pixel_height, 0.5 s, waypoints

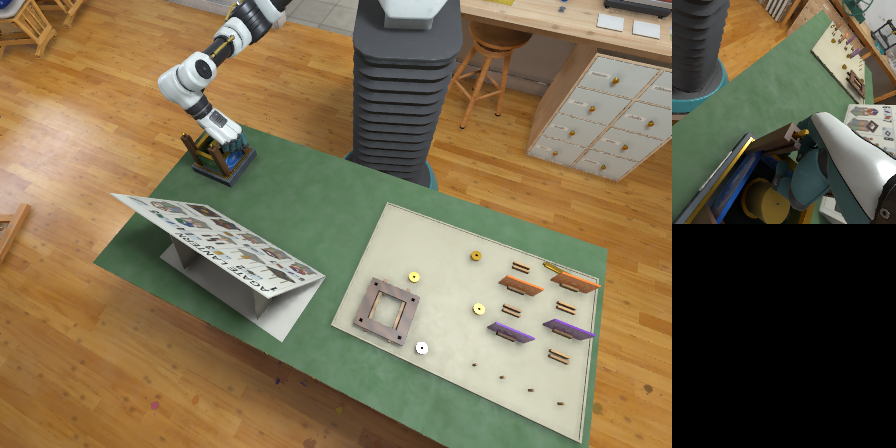R -332 745 657, -13 99 -1, 92 12 -37, 2, tips 18 34 106, 18 57 107, 6 45 63, -10 43 56, -22 42 51. Base. Camera 823, -3 88 47, 100 4 0

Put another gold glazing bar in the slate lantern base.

R232147082500500500505t500498500i499505500m500499505r500498504l501498502 B500500500
